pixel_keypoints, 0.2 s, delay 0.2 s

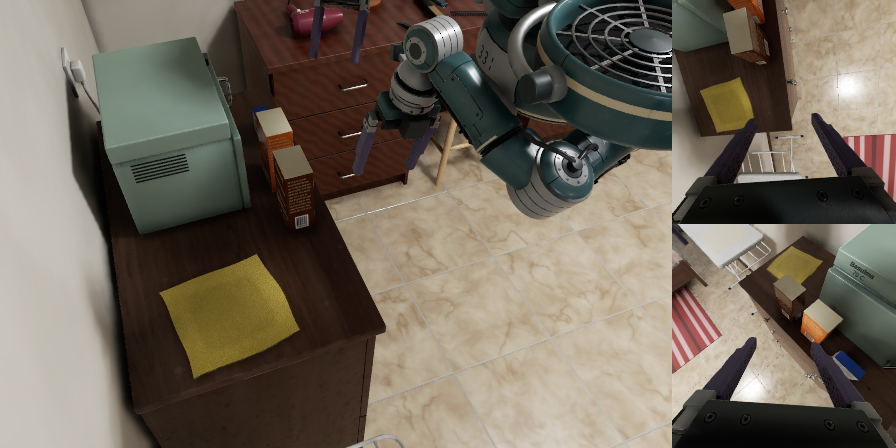R -4 -339 1099, -17 97 18, -90 -22 38, 80. L 78 -95 871, -19 57 80, 94 -12 31, 80. Camera 873, 1 -66 -75

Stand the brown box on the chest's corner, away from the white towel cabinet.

R502160490514258495473251487 L575342490580419491523429489
